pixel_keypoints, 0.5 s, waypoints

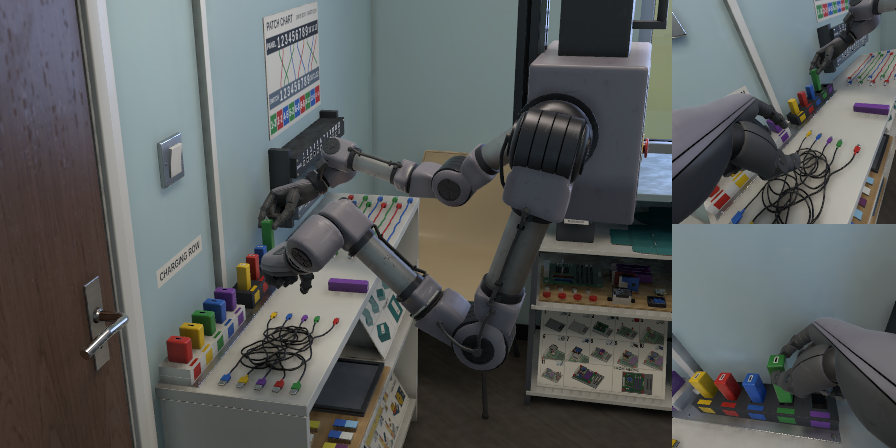R -147 4 1953, -29 88 -37, -92 -16 35, 0, tips 21 44 123, 23 77 128, 5 34 76, -11 32 67, -26 33 61. L -74 117 1549, 10 72 68, 65 47 -59, 15, tips 21 -35 124, 25 -95 126, 5 -35 76, -11 -33 67, -26 -32 61. Base. Camera 785, -3 -94 -34

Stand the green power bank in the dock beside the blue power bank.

R457443501443508502435506502t504527485i498477496m500500500r500499501l500500500 L452524500465597501456585499t500500500i500500500m500500500r500500500l500500501 B500500500
